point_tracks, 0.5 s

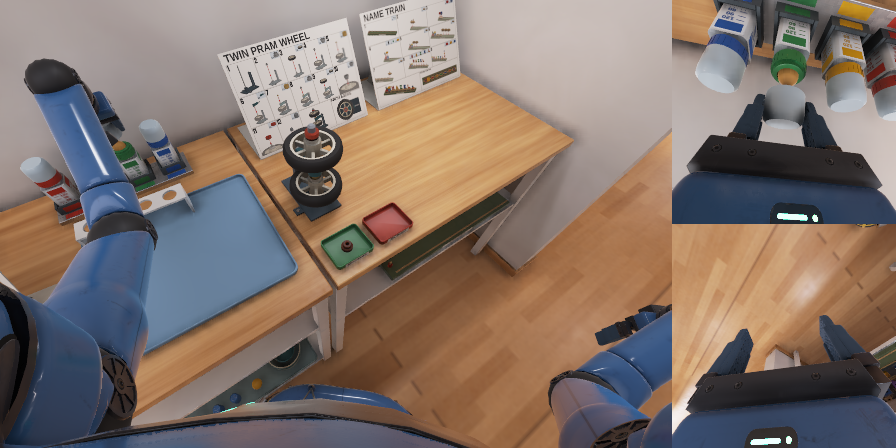R 679 274 708, 0 58 82, -99 -10 7, 94. L -576 -239 757, -31 8 95, -84 45 -31, 52. Base. Head 7 55. Camera 1447, 0 -57 -82
0: (671.3, 324.6, 0.610)
1: (650.6, 343.1, 0.704)
2: (599.0, 336.9, 0.712)
10: (81.6, 106.5, 0.643)
11: (89.0, 132.9, 0.745)
12: (120.1, 122.8, 0.768)
base: (0.000, 0.000, 0.000)
head: (0.124, 0.959)

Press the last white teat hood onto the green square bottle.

10: (93.1, 121.6, 0.675)
11: (100.7, 144.2, 0.779)
12: (126.4, 135.5, 0.798)
